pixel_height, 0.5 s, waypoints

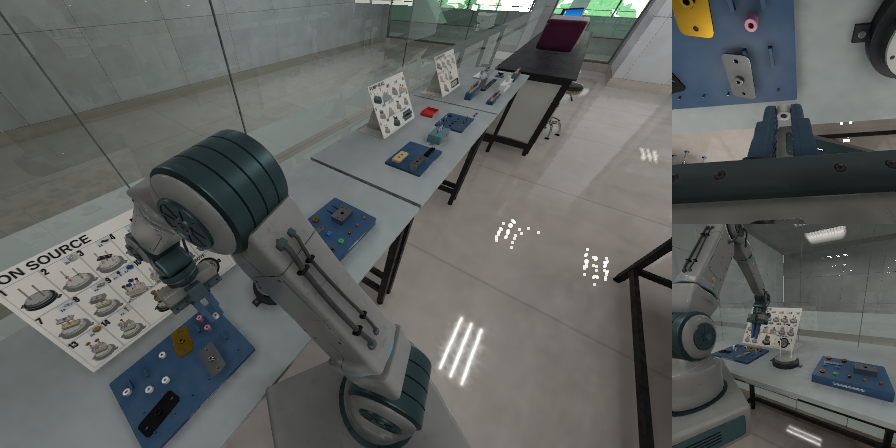R -295 572 263, 28 93 -23, 62 1 78, 13. Base. Camera 698, 0 71 70, 100 0 0

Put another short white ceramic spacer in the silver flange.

R254261166501499499495 B500500500
